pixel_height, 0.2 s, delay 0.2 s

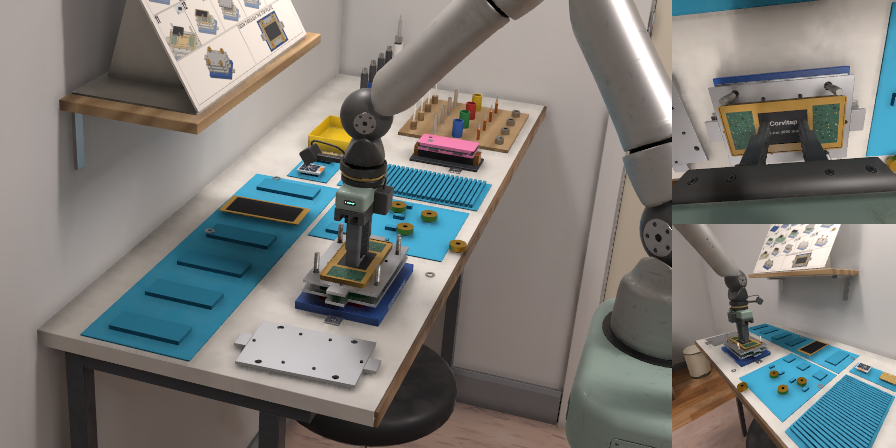R 72 777 1527, 0 100 0, 33 0 94, 35. Camera 839, 2 43 90, 100 -5 0

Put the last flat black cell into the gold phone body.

R356249065500500500500
